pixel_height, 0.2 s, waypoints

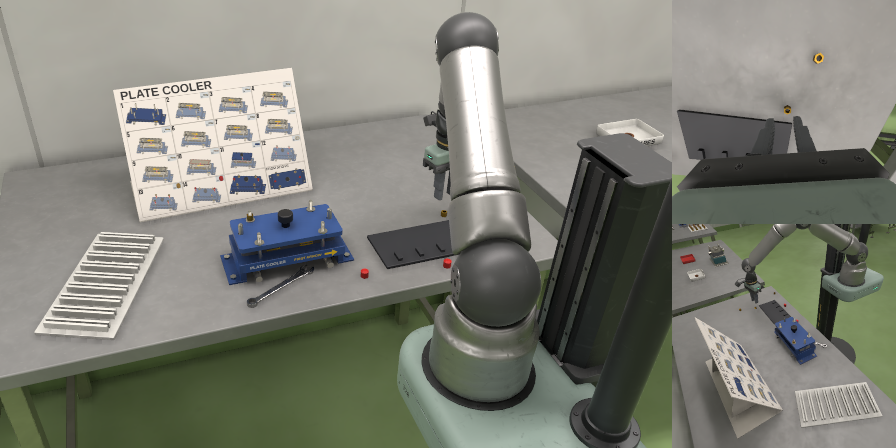R 263 787 1266, 0 100 -1, 86 0 52, 26. Camera 856, 1 57 82, 100 -2 0

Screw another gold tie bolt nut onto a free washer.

R446195057500495500500
